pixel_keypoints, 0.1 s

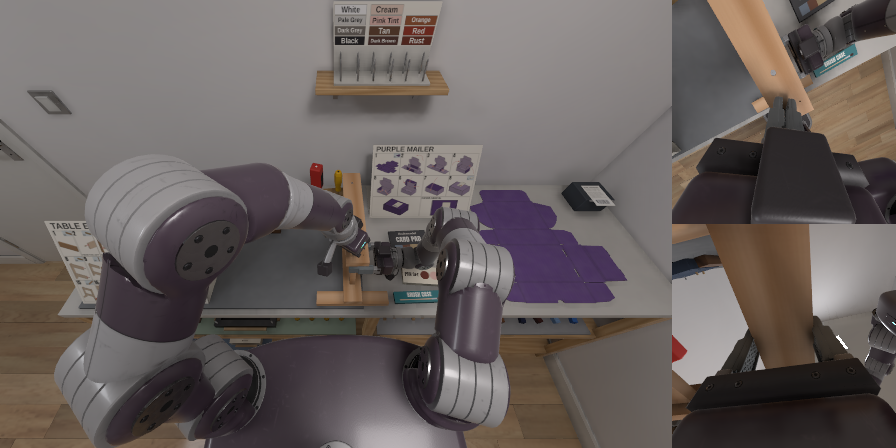R 51 108 813, -100 0 -2, 1 77 -64, 70. L 44 61 653, 24 37 90, 79 46 -40, 6. Base. Head -1 53. Camera 870, 0 -60 -80

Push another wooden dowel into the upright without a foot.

R553550501514534497516566507 L506512506519538507513533502 B500500500
